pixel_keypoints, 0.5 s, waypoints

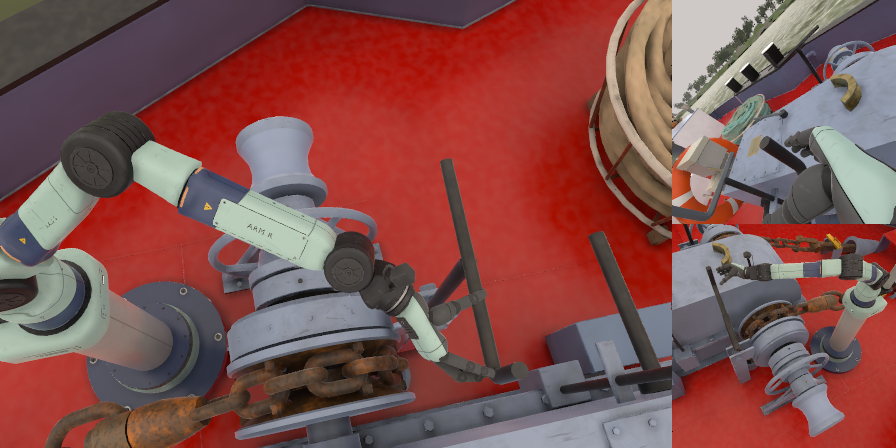R 226 169 795, 95 2 30, 3 99 -16, 96, tips 15 -13 123, 21 106 124, 4 106 125, -13 107 122, -28 101 104. Camera 1865, 0 -37 -93

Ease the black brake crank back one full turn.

R572578631634538628628635640t500500500i500499500m500500500r500500500l500502499
